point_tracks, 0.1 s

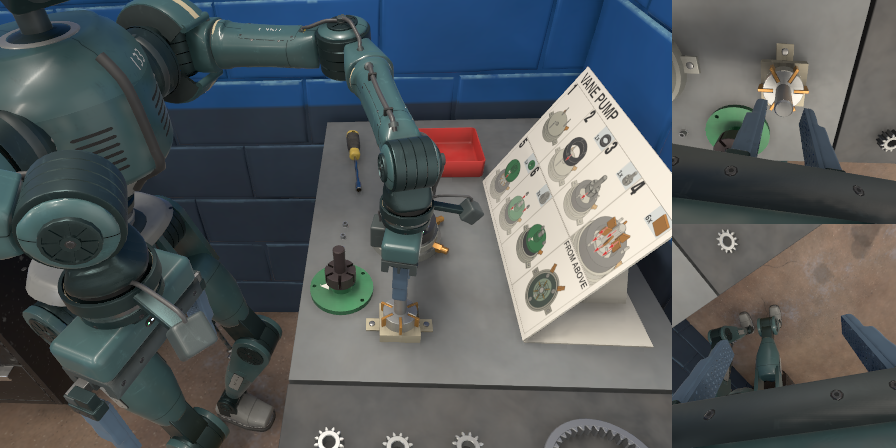R -158 147 440, 6 75 66, -37 63 -69, 110. L 98 86 697, 5 76 65, -24 64 -73, 34. Base. Camera 636, -6 -75 -66
0: (122.4, 296.4, 0.362)
1: (206.0, 325.3, 0.485)
2: (120.6, 444.6, 0.396)
10: (404.7, 219.0, 0.619)
11: (398.2, 294.1, 0.677)
12: (403.2, 267.8, 0.716)
base: (0.000, 0.000, 0.000)

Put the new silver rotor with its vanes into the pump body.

0: (122.4, 296.5, 0.362)
1: (206.0, 325.4, 0.485)
2: (120.6, 444.7, 0.396)
10: (405.1, 223.1, 0.623)
11: (398.7, 297.4, 0.681)
12: (403.6, 271.0, 0.721)
